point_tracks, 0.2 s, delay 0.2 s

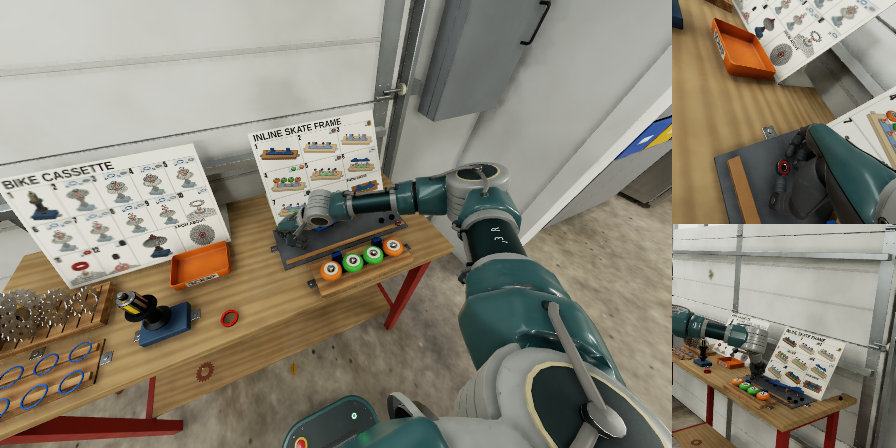R -135 65 713, 0 67 74, -87 -36 33, 17, tips 17 25 107, 17 69 107, 6 43 75, -10 40 66, -22 39 60. Base. Head -23 48. Camera 575, 0 -67 -74
0: (286.7, 217.2, 0.624)
1: (297.5, 245.6, 0.707)
2: (288.1, 241.0, 0.719)
3: (0.017, 0.025, 0.107)
4: (0.017, 0.069, 0.107)
5: (0.006, 0.043, 0.075)
6: (-0.010, 0.040, 0.066)
7: (-0.022, 0.039, 0.060)
base: (0.000, 0.000, 0.000)
head: (-0.396, 0.835)

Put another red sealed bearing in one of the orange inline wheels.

0: (286.4, 217.6, 0.624)
1: (296.4, 245.5, 0.708)
2: (288.7, 241.7, 0.718)
3: (0.017, 0.030, 0.107)
4: (0.017, 0.065, 0.108)
5: (0.006, 0.044, 0.075)
6: (-0.010, 0.040, 0.067)
7: (-0.021, 0.040, 0.059)
head: (-0.394, 0.835)
